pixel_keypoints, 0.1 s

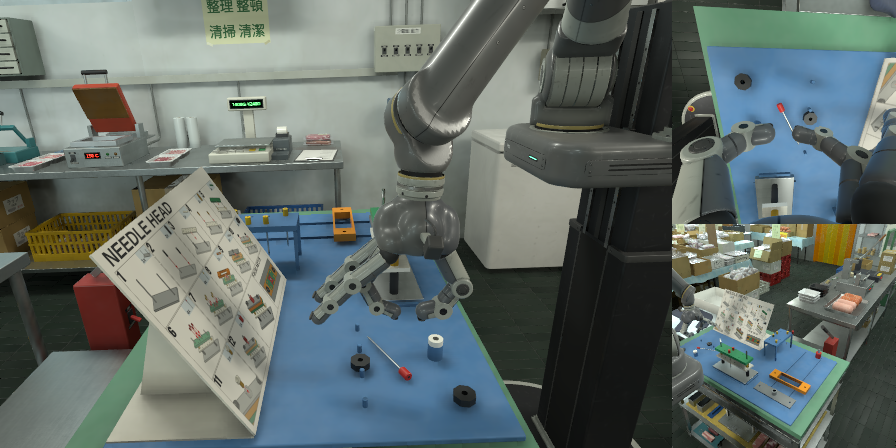R 101 130 603, -3 95 30, -100 -4 1, 20, tips 0 -23 158, 30 124 157, 0 20 160, -30 125 157. Base. Camera 458, -3 -94 -35

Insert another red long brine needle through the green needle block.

R577556527584668533555671519t500499500i500499501m500500500r500500500 B500500500
